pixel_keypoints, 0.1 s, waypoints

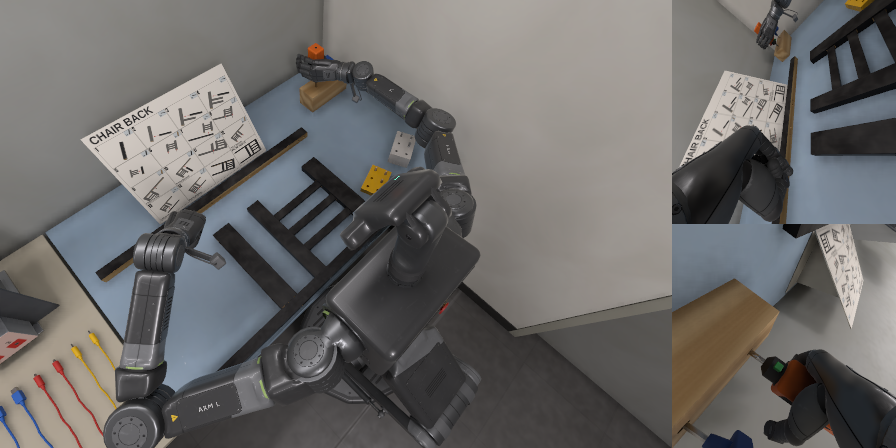R -91 -578 1135, -47 -75 45, -88 45 -17, 65, tips 15 6 124, 21 89 126, 4 84 126, -12 85 122, -28 88 109. L -360 37 818, -32 36 88, -17 89 -43, 0, tips 21 -44 80, 18 -47 124, 6 -43 75, -10 -40 66, -22 -39 60. Base. Camera 930, 7 -42 -90

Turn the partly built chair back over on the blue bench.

R489284500483251500465262501t500500500i500497500m500501500r500502500l500500500 L356494500t500500500i499499500m500500500r500500500l500500500 B501500500
